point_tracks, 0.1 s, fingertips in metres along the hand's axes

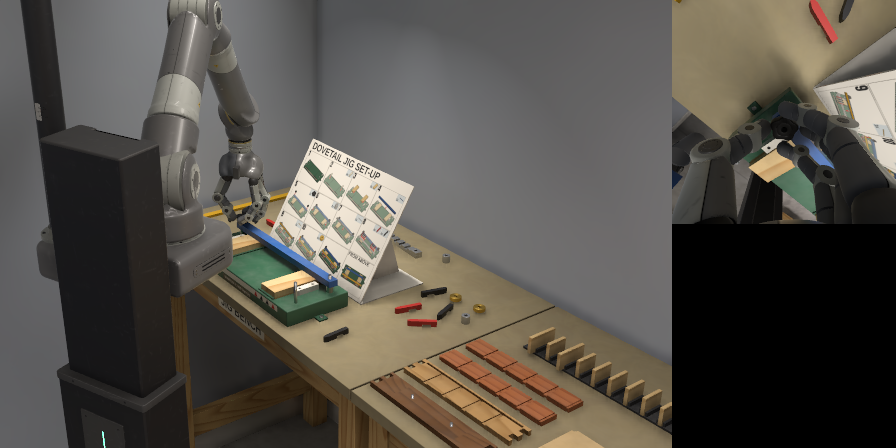R -242 -26 2417, 0 92 40, 99 5 -10, 38, tips 0 -29 175, 30 1 172, 0 32 178, -30 1 172. Base. Camera 1053, 0 -91 -40
0: (240.2, 169.8, 2.369)
1: (230.9, 212.6, 2.420)
2: (252.9, 213.7, 2.414)
3 thumb: (0.000, -0.029, 0.175)
4 index: (0.030, 0.001, 0.172)
5 middle: (0.000, 0.032, 0.178)
6 ring: (-0.030, 0.001, 0.172)
base: (0.000, 0.000, 0.000)

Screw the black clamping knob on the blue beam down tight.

0: (240.5, 169.7, 2.370)
1: (227.6, 212.3, 2.421)
2: (256.8, 213.8, 2.414)
3 thumb: (0.000, -0.042, 0.175)
4 index: (0.030, 0.022, 0.176)
5 middle: (0.000, 0.038, 0.178)
6 ring: (-0.030, 0.022, 0.176)
base: (0.000, 0.000, 0.001)
